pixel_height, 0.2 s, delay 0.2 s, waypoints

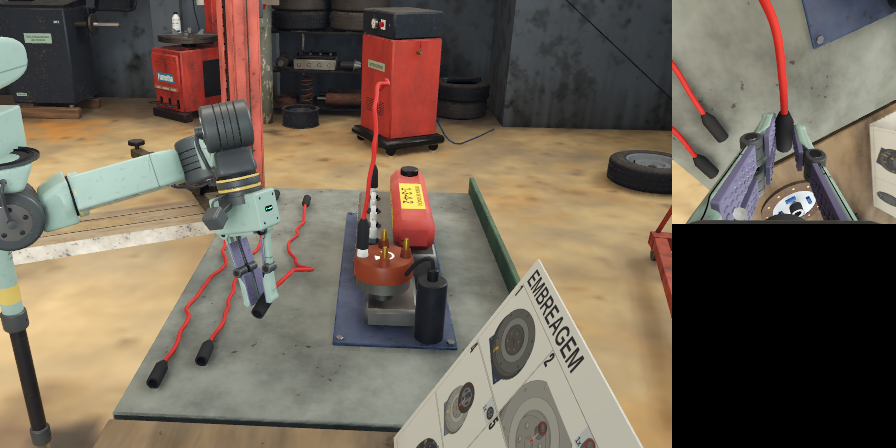R -106 455 848, 20 95 -23, 87 -28 -40, 17. Base. Camera 573, 0 38 93, 100 -1 0

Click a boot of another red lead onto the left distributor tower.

R263259148512523476483 B500500500
